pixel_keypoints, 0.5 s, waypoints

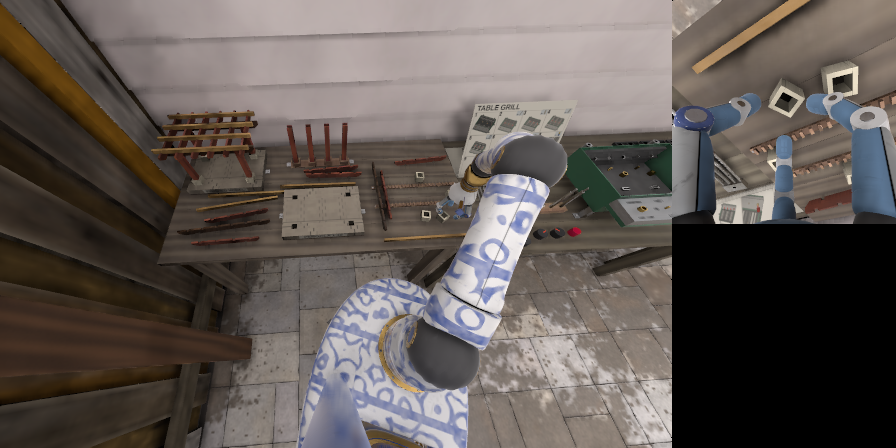R 440 -54 889, 0 49 87, -58 -71 40, 50, tips 0 -34 147, 28 17 147, -28 17 147. Base. Camera 825, 0 -49 -87

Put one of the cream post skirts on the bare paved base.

R625452511618490507602469512t500500500i500500500m500500500
